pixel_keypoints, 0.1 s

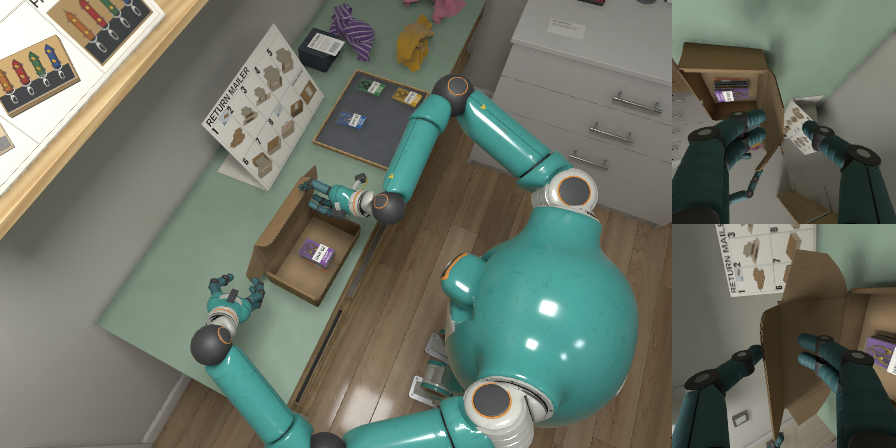R -63 -71 1071, -74 -16 65, 47 57 67, 37, tips 0 -31 145, 12 23 147, -12 23 147. L -218 135 996, 3 -35 94, -94 -33 -10, 40, tips 0 29 146, 12 -28 147, -12 -28 147. Base. Camera 2032, -5 -43 -90

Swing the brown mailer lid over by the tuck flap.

R511459499470442505481461499t500504500i500502500m500501500 L392628500392579500419593501t500500500i500499500m500499500 B500500500
